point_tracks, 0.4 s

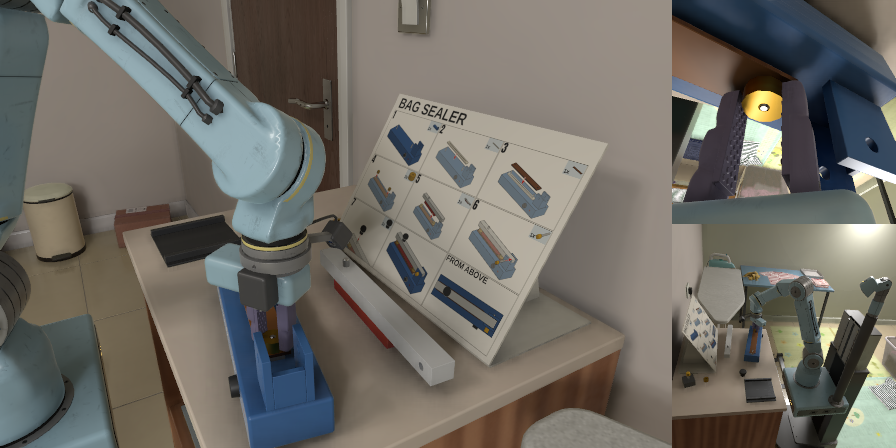R -56 118 535, 2 91 41, 88 17 -43, 23. Base. Camera 398, -2 -91 -40
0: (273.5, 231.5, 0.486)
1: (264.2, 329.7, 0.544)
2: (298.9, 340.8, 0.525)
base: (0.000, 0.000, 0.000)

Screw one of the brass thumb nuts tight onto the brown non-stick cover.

0: (264.1, 242.5, 0.483)
1: (271.7, 340.3, 0.540)
2: (272.9, 352.0, 0.522)
